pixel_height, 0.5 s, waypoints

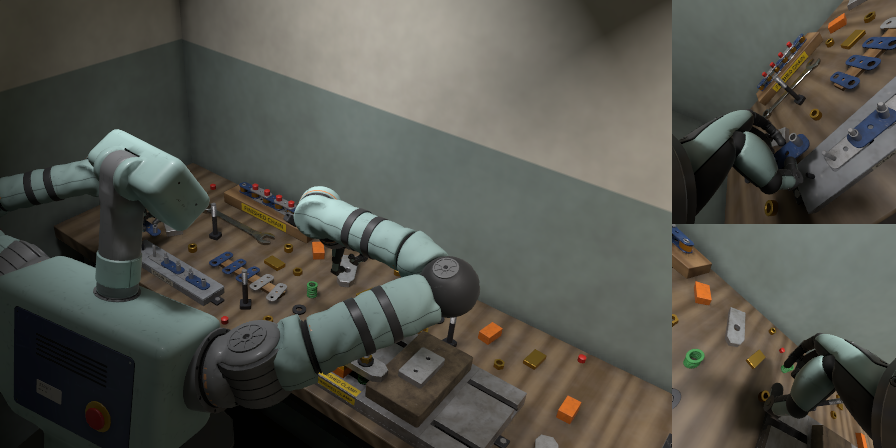R 61 821 1094, 0 100 -1, 75 0 67, 15, tips 14 20 90, 14 60 92, 5 36 63. L -378 871 1287, 0 100 1, -60 1 -80, 11, tips 14 -23 91, 15 -55 91, 5 -37 55. Base. Camera 942, 2 55 84, 100 -4 0

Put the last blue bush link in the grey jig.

R348268121500500500499t500500500i500500500m500500500 L148241049499502499489t500497498i501504499m500500501 B500500500
